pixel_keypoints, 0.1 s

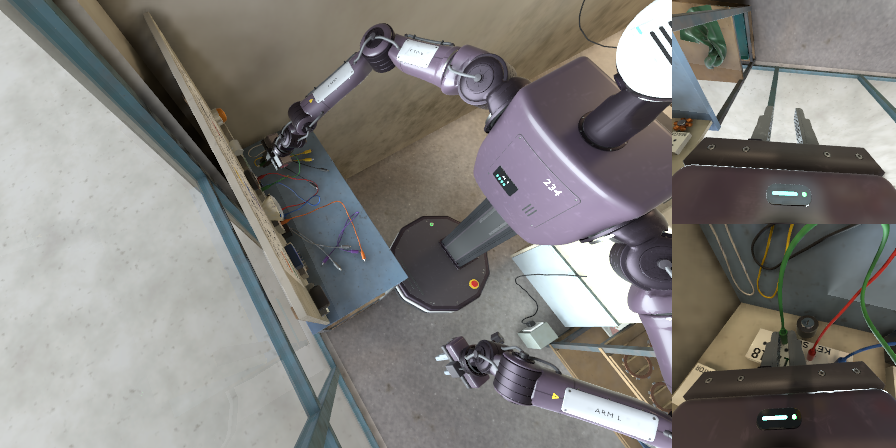R -260 -224 1157, -60 24 77, 48 87 10, 11. L 299 385 872, -22 44 87, 50 82 -29, 30. Base. Camera 1125, -4 -32 -95

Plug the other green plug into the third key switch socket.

R443386500427403500429411500 L633703500 B500500500
